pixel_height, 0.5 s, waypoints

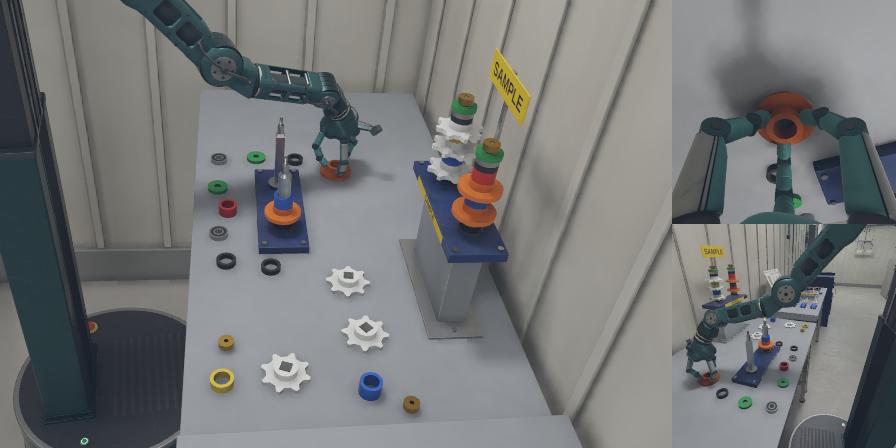R 85 969 1473, 0 100 1, -69 0 -72, 38, tips 0 -27 152, 25 14 152, -23 13 153. Base. Camera 995, 5 62 78, 100 -9 0

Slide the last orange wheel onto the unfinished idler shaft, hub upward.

R336150065500500500485t500510496i488493495m512492494 B500500500
